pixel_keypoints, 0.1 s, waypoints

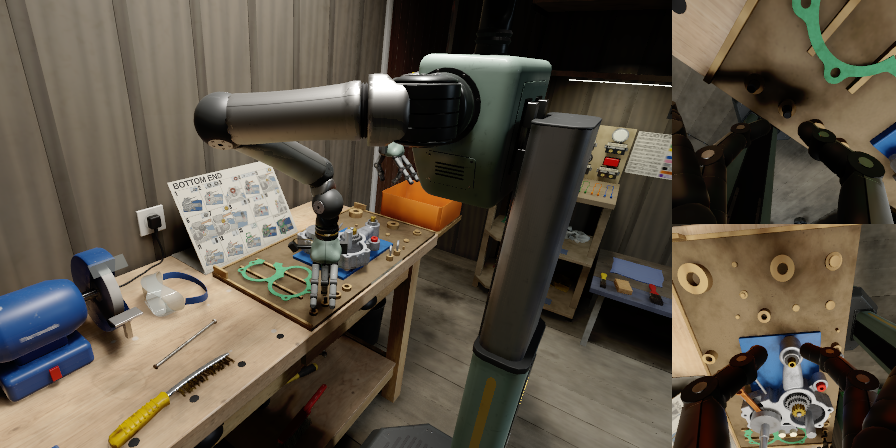R 195 -170 1399, -3 92 39, 80 26 -55, 30, tips 0 -25 145, 23 102 129, 0 23 146, -23 103 129. L -29 164 1006, -4 92 40, 4 -39 92, 25, tips 0 22 145, 23 -98 133, 0 -21 147, -23 -102 129. Base. Camera 632, 4 -91 -40

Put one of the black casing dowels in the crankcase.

R554382500544427502558432498t500500501m500500500r500500500 L489535504489590500488602508t500501500i500495495m500500500r500500500 B500500500
